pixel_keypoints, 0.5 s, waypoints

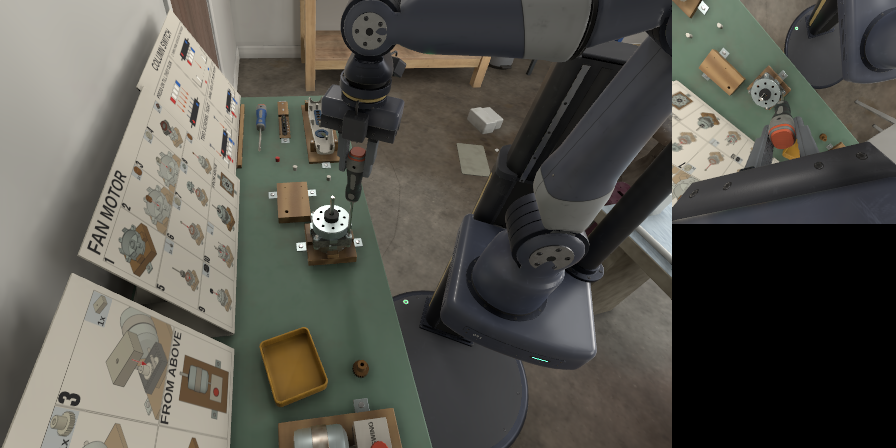R 32 -96 611, -5 67 74, 95 27 -17, 30. Base. Camera 652, 5 -66 -75

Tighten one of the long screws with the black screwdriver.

R520309512511397525516420496 B500500500
